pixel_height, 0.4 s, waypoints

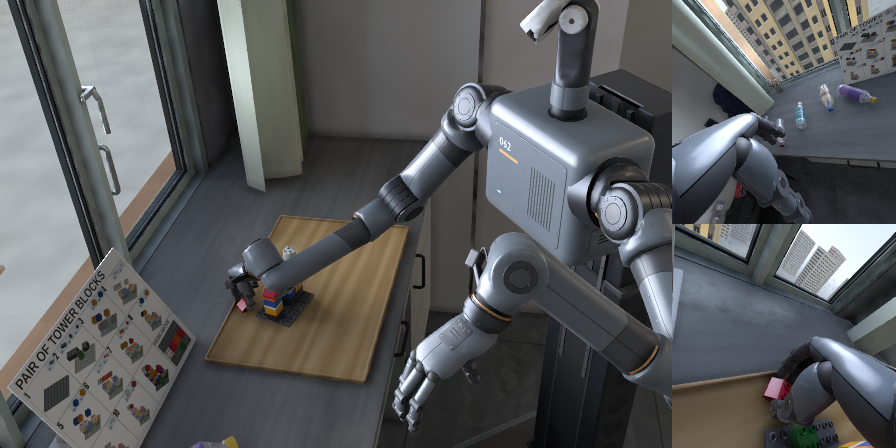R -309 1211 1415, -2 100 0, -53 -1 85, 33, tips 17 23 123, 26 73 125, 6 71 124, -13 40 66. L 90 816 733, 0 100 0, 91 0 42, 96, tips 17 13 122, 29 -106 123, 6 -107 125, -18 -107 121. Base. Camera 1240, -4 58 82, 100 7 0

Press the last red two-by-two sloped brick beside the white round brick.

R245301023499500499496t500500500i499494500m500499500r500500500 L437391424500500500500 B500500500
